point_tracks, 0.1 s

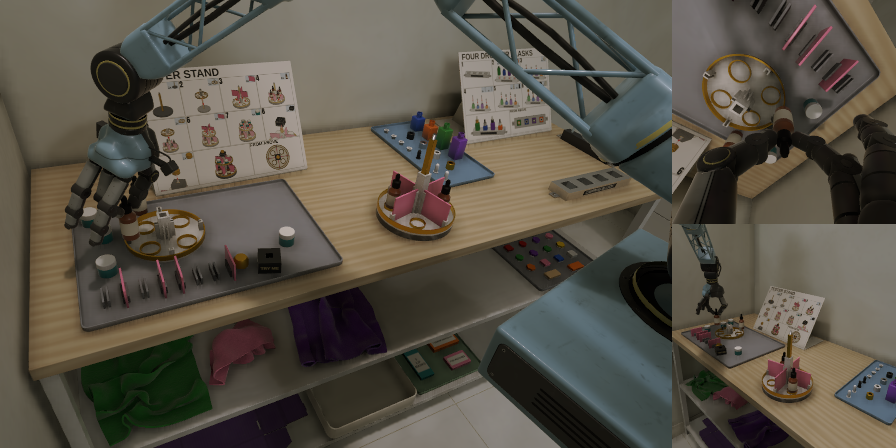R -407 -39 896, -30 73 62, -43 48 -77, 15, tips 0 -20 175, 30 98 175, 0 18 177, -30 96 176. Camera 684, 10 -80 -60
0: (126.2, 151.9, 0.822)
1: (132.0, 198.9, 0.910)
2: (118.0, 206.9, 0.883)
3: (0.000, -0.020, 0.175)
4: (0.030, 0.098, 0.175)
5: (0.000, 0.018, 0.177)
6: (-0.030, 0.096, 0.176)

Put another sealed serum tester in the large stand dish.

0: (164.0, 150.8, 0.835)
1: (164.9, 198.8, 0.918)
2: (156.7, 202.7, 0.903)
3: (0.000, -0.002, 0.168)
4: (0.030, 0.095, 0.176)
5: (0.000, -0.009, 0.165)
6: (-0.030, 0.095, 0.176)
